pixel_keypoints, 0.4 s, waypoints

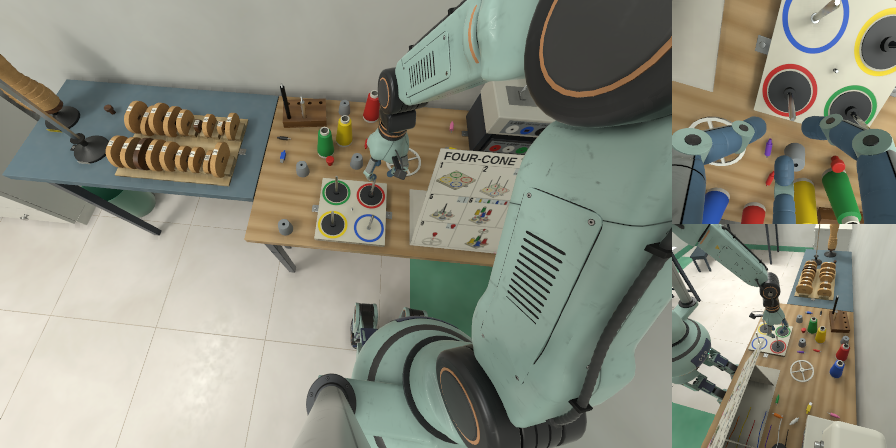R 119 -144 680, 0 37 93, -95 -29 12, 35, tips 0 -26 147, 22 13 147, -22 13 147. Base. Camera 740, 0 -36 -93

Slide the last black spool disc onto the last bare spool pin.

R602298366595370384571354394t500499500i501500500m499500500
